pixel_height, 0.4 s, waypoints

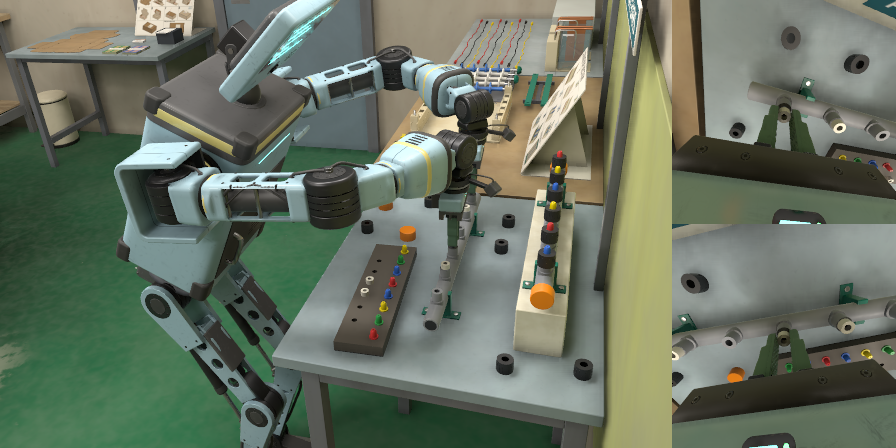R 197 742 1208, 0 100 0, -28 0 -96, 17. L 281 742 1449, 0 100 0, -28 0 -96, 17. Base. Camera 855, -4 49 87, 100 8 0

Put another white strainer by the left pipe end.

R452240105500500500495 L471188104500500500495
